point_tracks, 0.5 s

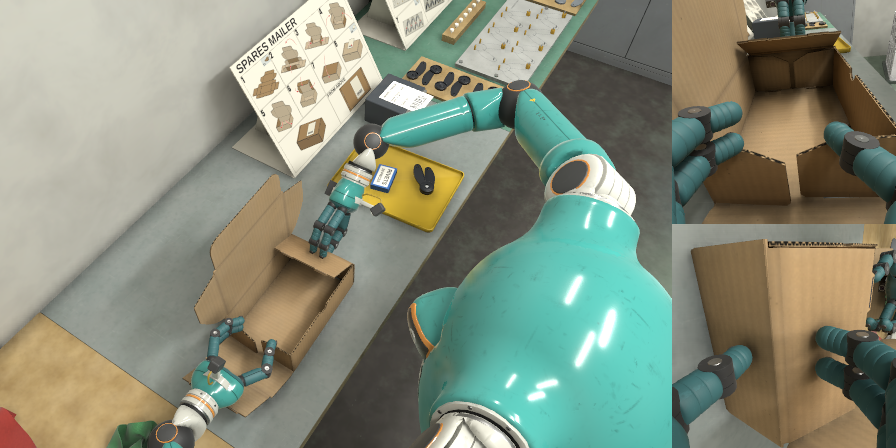R -23 50 1227, -40 91 6, -32 -7 -95, 42, tips 0 -30 146, 12 29 146, -12 29 146. L -150 206 1106, 46 -60 66, 86 48 -18, 53, tips 0 35 145, 12 -35 146, -12 -35 147. Base. Camera 1881, -1 -61 -79
0: (347.4, 193.3, 1.219)
1: (328.5, 248.2, 1.256)
2: (318.4, 247.2, 1.198)
3: (0.000, -0.030, 0.146)
4: (0.012, 0.029, 0.146)
5: (-0.012, 0.029, 0.146)
10: (213.4, 386.6, 1.027)
11: (269.4, 345.9, 1.099)
12: (235.8, 325.5, 1.112)
13: (0.000, 0.035, 0.145)
14: (0.012, -0.035, 0.146)
15: (-0.012, -0.035, 0.147)
base: (0.000, 0.000, 0.000)

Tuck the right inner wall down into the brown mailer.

0: (336.2, 203.2, 1.181)
1: (328.6, 250.3, 1.259)
2: (314.6, 260.6, 1.206)
4: (0.012, 0.029, 0.147)
5: (-0.012, 0.028, 0.147)
10: (215.4, 389.3, 1.031)
11: (272.9, 350.4, 1.104)
12: (236.2, 327.8, 1.118)
13: (0.000, 0.044, 0.146)
15: (-0.012, -0.032, 0.146)
